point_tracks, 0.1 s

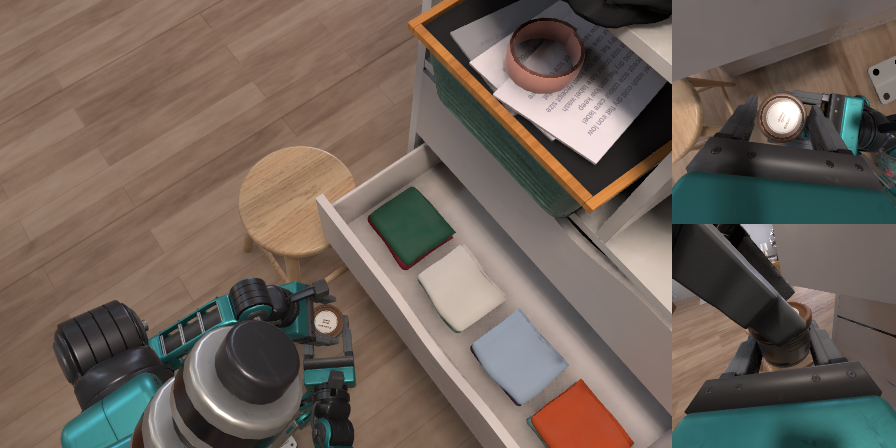R -18 199 1159, -6 -88 48, 100 -8 -3, 62. L -15 183 1116, 59 28 76, 7 92 -39, 71. Camera 1721, -6 -39 -92
0: (329.5, 384.5, 1.102)
1: (305.5, 325.0, 1.161)
2: (346.8, 321.7, 1.158)
10: (285.8, 308.8, 1.026)
11: (328.8, 342.9, 1.099)
12: (325.7, 296.2, 1.134)

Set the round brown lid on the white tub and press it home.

0: (329.0, 384.0, 1.099)
1: (307.3, 324.0, 1.156)
2: (343.7, 321.1, 1.154)
10: (286.6, 309.6, 1.032)
11: (328.7, 340.9, 1.108)
12: (325.9, 299.5, 1.139)
